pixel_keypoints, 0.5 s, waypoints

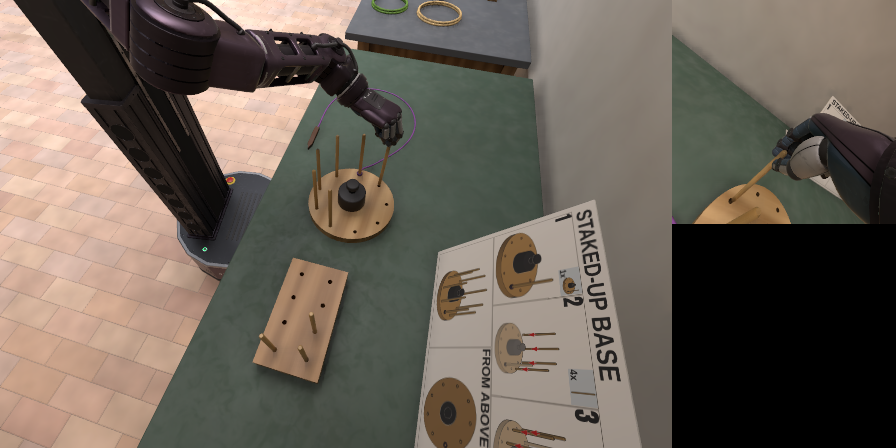R 109 -177 649, 22 59 78, 88 21 -42, 0, tips 12 35 104, 20 49 106, 6 44 105, -9 34 51, -18 34 47. Base. Camera 628, 1 -52 -86

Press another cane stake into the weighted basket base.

R542303517545379515554380515t500505498i499496499m500499500r500500500l500500500 B500500500
